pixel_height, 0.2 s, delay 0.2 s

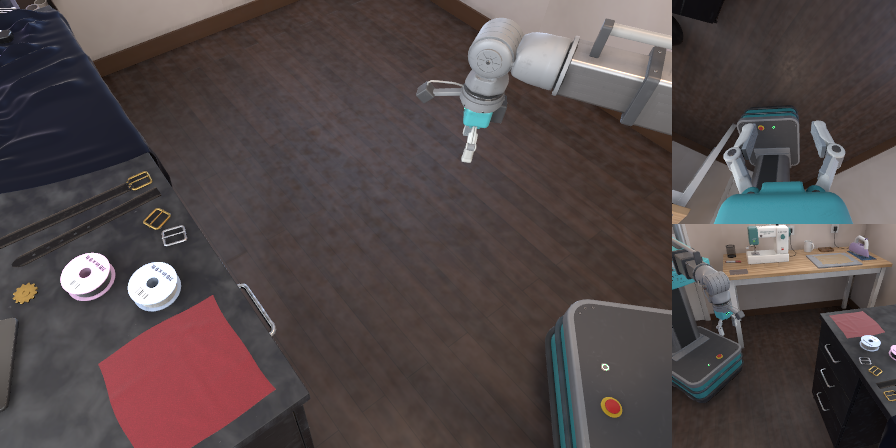R 224 628 629, -3 100 -3, 19 4 98, 58. Camera 905, -2 81 59, 100 2 0

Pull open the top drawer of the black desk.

R430158284476517516471
